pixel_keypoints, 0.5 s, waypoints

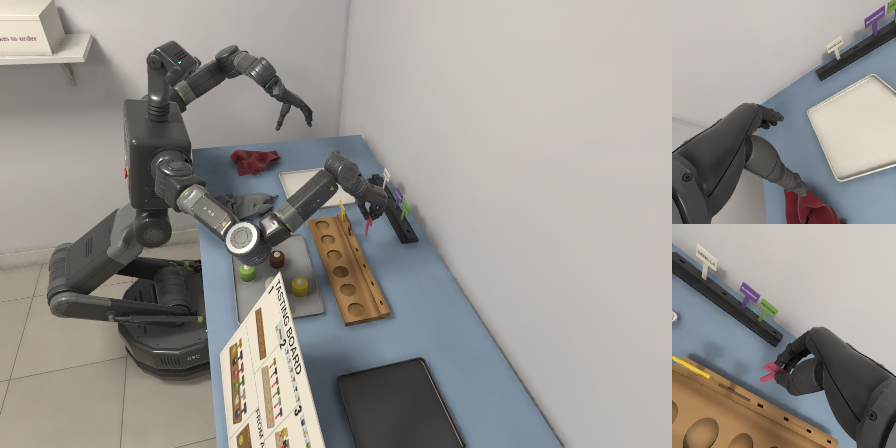R 100 -26 1286, -5 73 68, 95 -18 26, 0, tips 14 38 124, 23 52 126, 5 52 125, -10 42 56, -22 42 51. L -149 -349 1526, -7 75 66, -91 21 -35, 96, tips 15 12 123, 21 -106 124, 4 -106 125, -13 -107 122, -28 -104 102. Base. Camera 1770, 7 -75 -66

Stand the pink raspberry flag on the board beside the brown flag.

R532452480525500481531498481t502519493i497489496m500490494r500500500l501500500 L458303500 B500500500
